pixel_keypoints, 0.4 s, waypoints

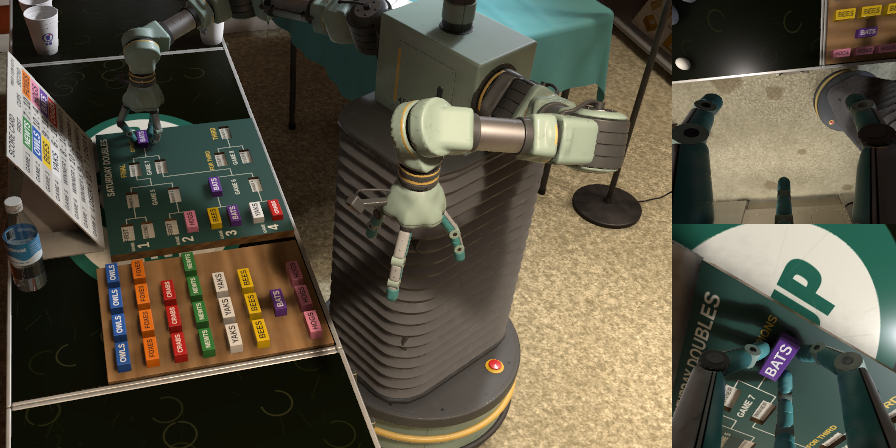R -464 -213 2127, -9 79 61, 96 -9 27, 34, tips 0 -28 147, 19 13 145, -20 13 145. L 110 53 1348, -4 78 63, -65 -50 57, 142, tips 0 82 147, 71 -41 147, -71 -41 147. Base. Camera 1928, 5 -78 -63

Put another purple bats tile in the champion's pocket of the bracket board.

R308301498295367498323365499t500498500i507502502m492503501 L578457500 B500500500
